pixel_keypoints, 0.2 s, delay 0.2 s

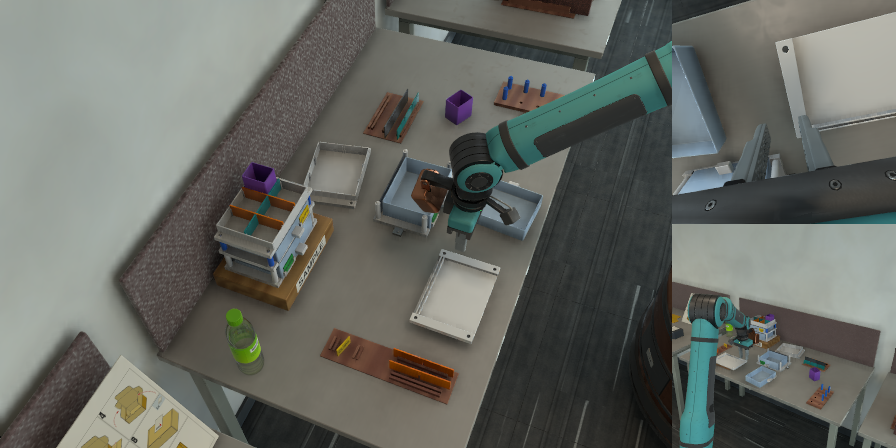R 256 27 1411, 6 60 80, -42 74 -53, 32. Camera 1860, -8 -62 -78

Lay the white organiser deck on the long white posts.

R637480492636521492628550492
